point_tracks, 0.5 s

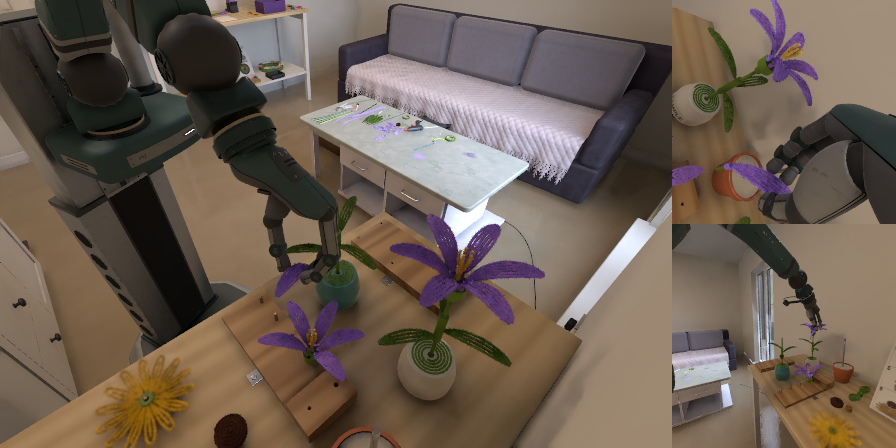R -45 48 400, -11 90 41, 93 25 -29, 17, tips 15 31 124, 24 63 125, 6 63 125. Base. Camera 1443, -1 -75 -66
0: (304.1, 164.0, 0.351)
1: (282.3, 259.9, 0.406)
2: (310.8, 268.9, 0.395)
3: (0.015, 0.031, 0.124)
4: (0.024, 0.063, 0.125)
5: (0.006, 0.063, 0.125)
base: (0.000, 0.000, 0.000)

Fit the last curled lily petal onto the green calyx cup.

0: (291.7, 276.9, 0.423)
1: (274.0, 344.7, 0.479)
2: (296.3, 355.2, 0.467)
4: (0.023, 0.062, 0.125)
5: (0.006, 0.062, 0.125)
